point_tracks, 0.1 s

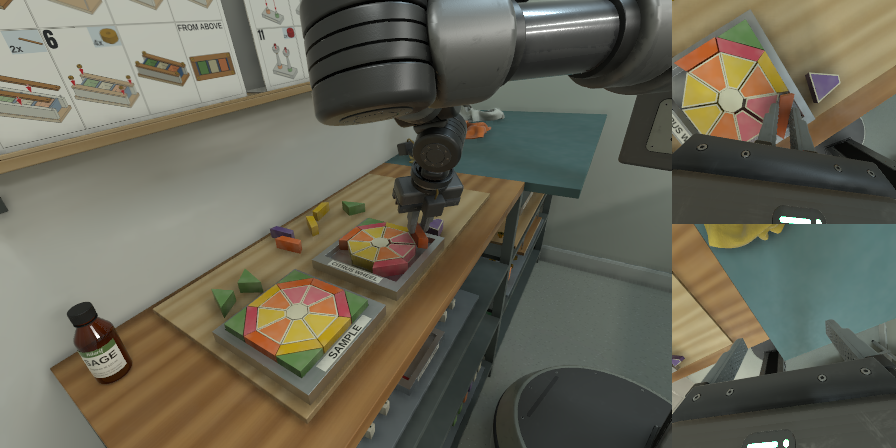R 496 -442 1025, 10 88 47, 77 -37 52, 110. L 164 3 699, 2 62 78, 99 -14 8, 16. Base. Camera 420, -10 -88 -47
0: (510.4, 25.1, 0.968)
1: (492.7, 75.2, 0.991)
2: (515.8, 68.9, 1.059)
10: (428.3, 181.1, 0.605)
11: (426.0, 223.0, 0.701)
12: (408.4, 225.6, 0.698)
base: (0.000, 0.000, 0.000)

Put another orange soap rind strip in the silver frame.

0: (510.3, 25.4, 0.970)
1: (492.6, 75.4, 0.992)
2: (515.7, 69.1, 1.060)
10: (425.7, 182.6, 0.607)
11: (423.1, 224.3, 0.702)
12: (406.9, 226.7, 0.699)
